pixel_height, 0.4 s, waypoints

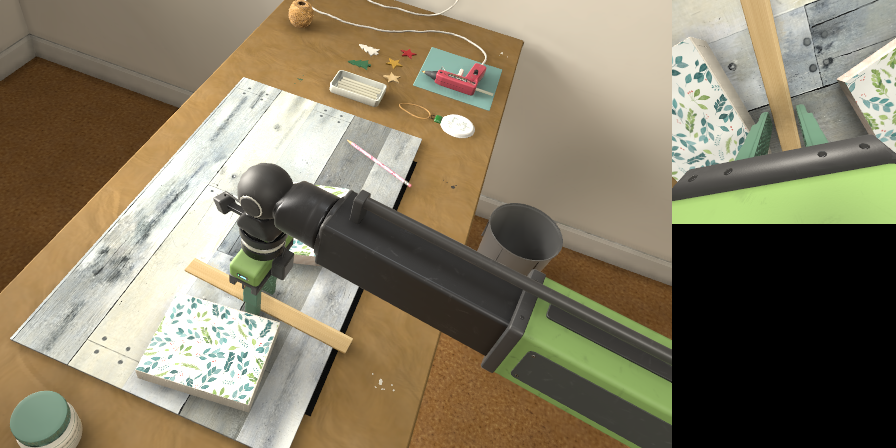R -23 781 490, 0 100 0, 44 0 90, 38. Camera 801, 10 76 64, 99 -13 0

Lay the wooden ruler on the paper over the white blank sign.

R260294026500500500481
